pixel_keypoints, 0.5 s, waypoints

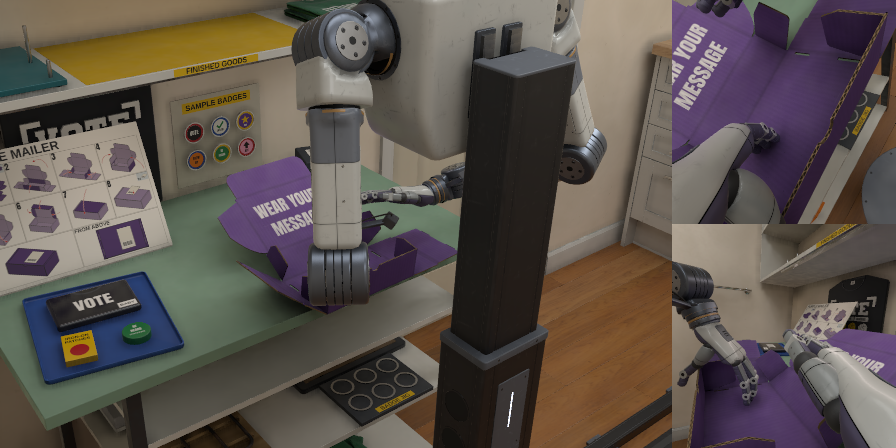R 114 11 1811, -45 86 -26, -85 -50 -17, 30, tips 55 104 74, 27 144 97, 4 153 102, -18 142 101, -40 122 86. L 10 138 1697, 2 96 27, 18 26 -95, 96, tips 18 21 118, 21 -114 119, 4 -116 120, -12 -116 116, -28 -112 97. Base. Camera 1766, 0 -88 -47

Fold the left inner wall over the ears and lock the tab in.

R557459517545534514523514515t501501500i500500499m500500500r500503495l500499500 L502521502508618499498592500t500500500i500500500m499509503r500500500l500500500 B500500500
